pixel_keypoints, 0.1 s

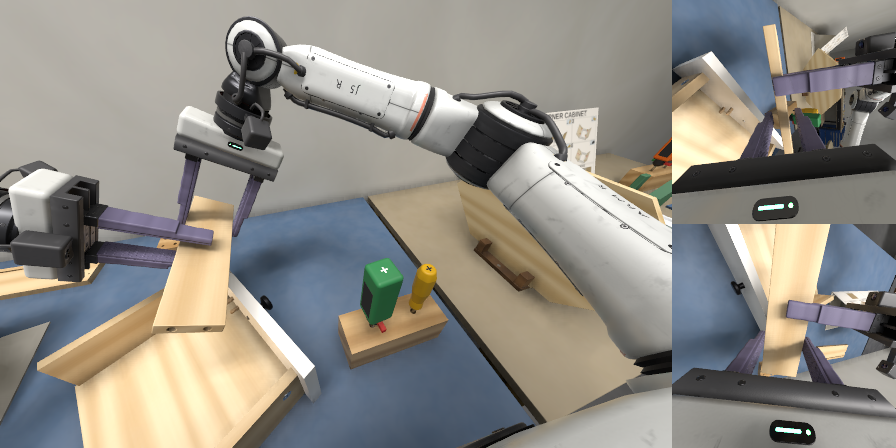R -212 -2 380, -48 76 44, -83 -22 -52, 68. L -204 38 336, 83 22 52, 48 -76 -44, 40. Base. Camera 468, 0 -77 -64

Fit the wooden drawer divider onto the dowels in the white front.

R394402499399504492348489506 L263514517375515516367558515 B500500500
